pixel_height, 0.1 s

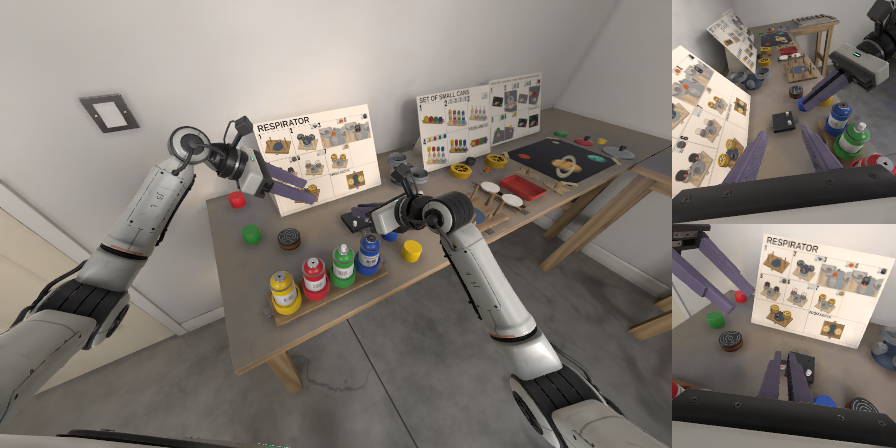R 62 398 453, -48 57 67, 81 0 58, 12. L -78 345 468, 72 61 32, 41 0 -91, 63. Base. Head 6 45. Camera 532, 0 70 71, 100 0 0

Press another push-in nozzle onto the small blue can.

R364215154499502500489 L305190187500500500500 B500500500
